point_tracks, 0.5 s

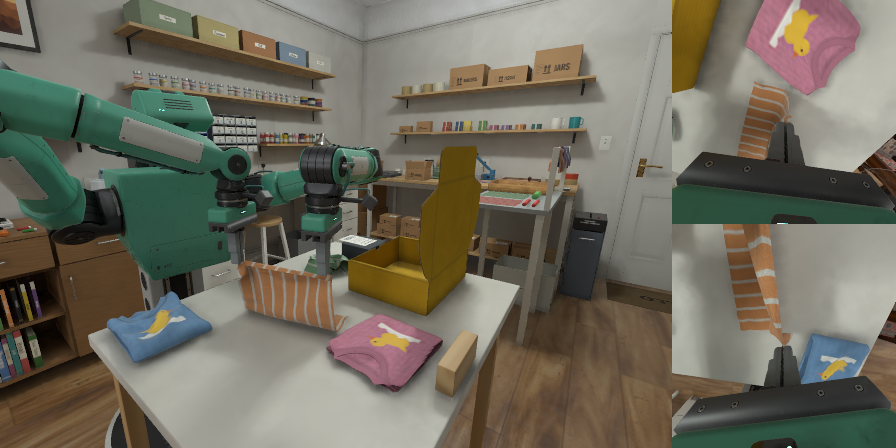R -222 76 712, 1 97 24, -30 23 -92, 1. L -26 91 649, -1 97 25, -31 24 -92, 2. Base. Camera 401, 0 -97 -25
0: (231.9, 204.3, 0.683)
1: (239.3, 255.2, 0.722)
2: (233.7, 258.3, 0.702)
10: (322.1, 210.3, 0.619)
11: (320.5, 269.4, 0.639)
12: (324.1, 265.5, 0.659)
base: (0.000, 0.000, 0.000)

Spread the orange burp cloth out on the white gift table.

0: (221.5, 229.4, 0.655)
1: (229.3, 281.0, 0.693)
2: (223.2, 284.9, 0.674)
10: (314.4, 238.4, 0.592)
11: (313.1, 299.1, 0.612)
12: (316.9, 294.4, 0.631)
